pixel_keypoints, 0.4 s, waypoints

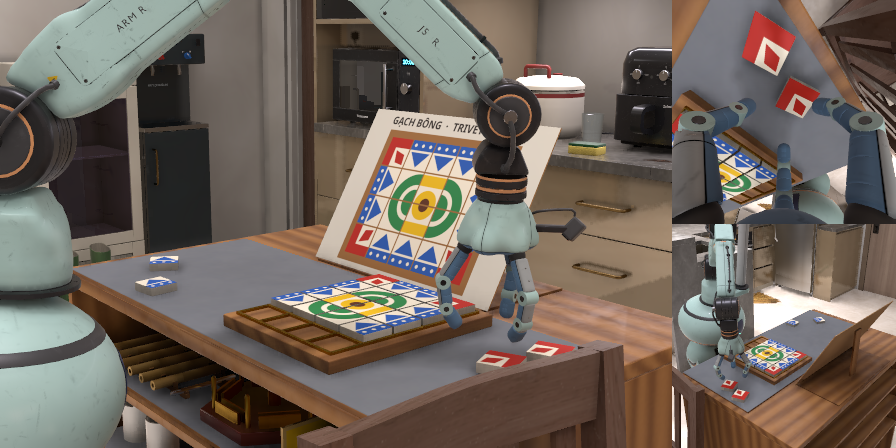R 191 114 1115, -2 97 25, -54 20 -82, 72, tips 0 -44 146, 38 22 147, -38 22 147. Base. Camera 418, 0 -98 -21

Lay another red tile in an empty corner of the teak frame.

R674523502682650502656685496t500501500i500500500m500500500 B500500500
